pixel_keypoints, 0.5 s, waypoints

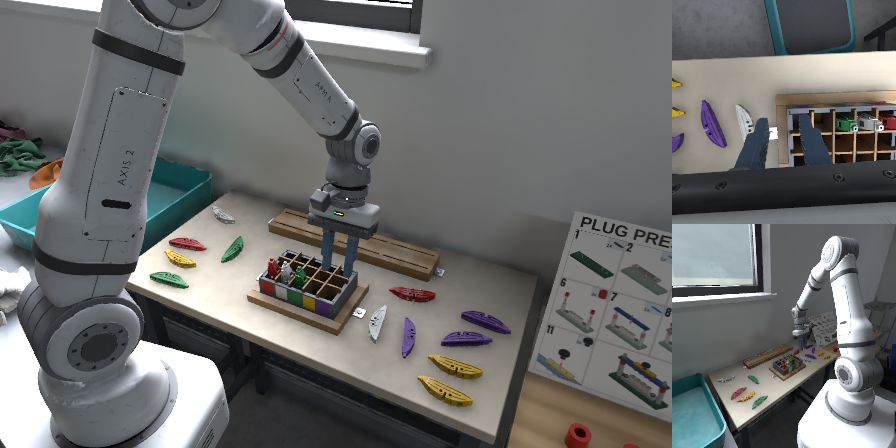R 2 74 854, -11 92 36, -91 -25 34, 30. Base. Camera 688, 0 -82 -57

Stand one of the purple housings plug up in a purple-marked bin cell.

R559619393575670469547659465 B500500500
